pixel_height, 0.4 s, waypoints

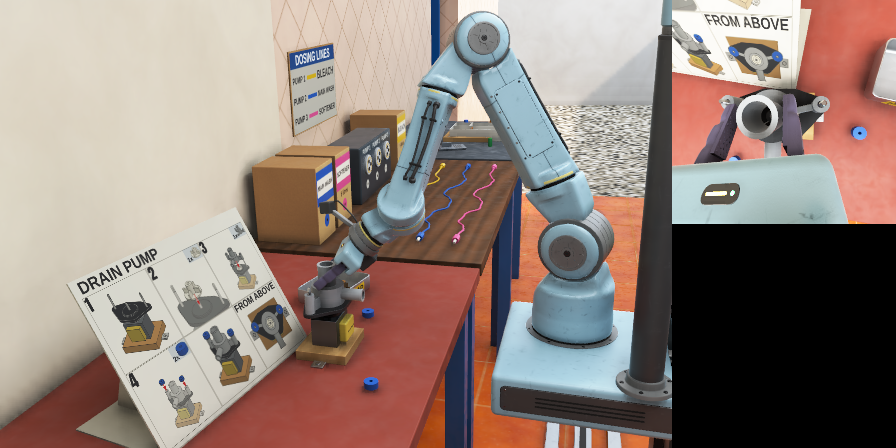R -43 490 1239, -75 65 12, 15 0 99, 52. Base. Camera 643, -2 30 95, 100 5 0

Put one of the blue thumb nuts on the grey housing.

R325270153500499500499 B500501500
